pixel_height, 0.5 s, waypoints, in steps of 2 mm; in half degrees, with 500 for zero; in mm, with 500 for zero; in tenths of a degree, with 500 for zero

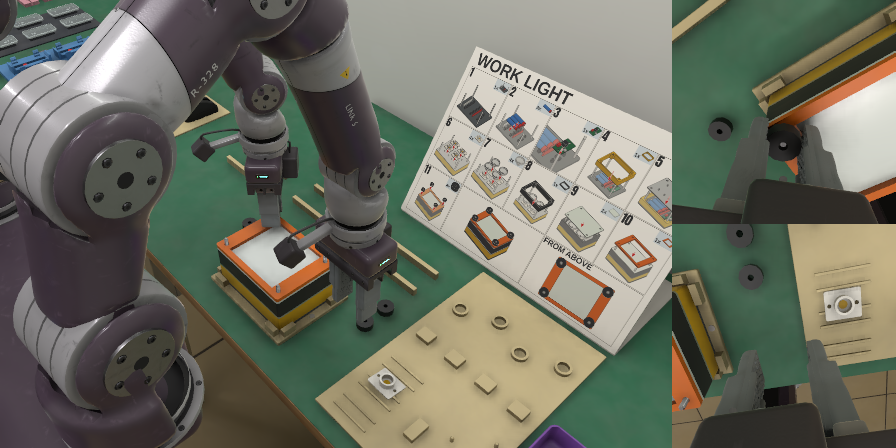R 21 622 539, 0 100 1, 66 0 -75, 35. L -102 648 741, 1 100 0, -2 0 -100, 25. Base. Camera 1543, 0 67 74, 100 0 0

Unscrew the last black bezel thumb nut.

R353299460 L270211447499362500491 B500500500
